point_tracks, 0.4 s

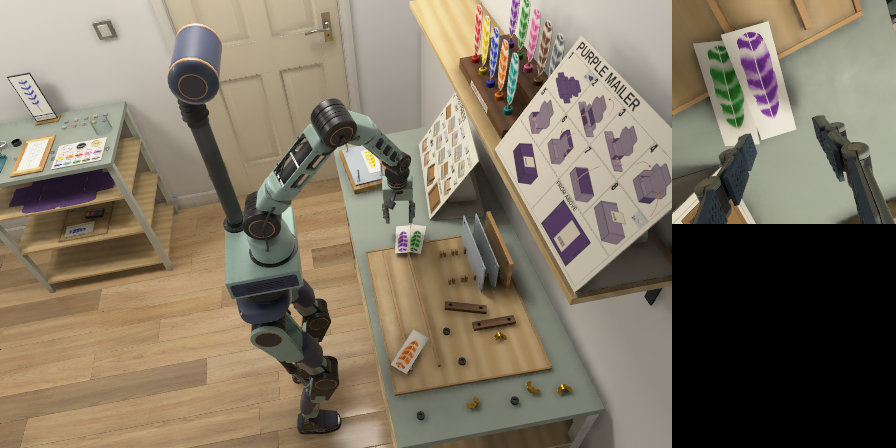R 216 -23 1782, 12 60 79, -99 2 14, 65. Base. Camera 1399, -12 -67 -73
0: (397.0, 193.7, 1.687)
1: (410.6, 216.0, 1.776)
2: (385.6, 216.5, 1.788)
base: (0.000, 0.000, 0.000)

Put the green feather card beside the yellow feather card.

0: (399.4, 201.1, 1.678)
1: (413.2, 223.7, 1.766)
2: (388.0, 223.8, 1.779)
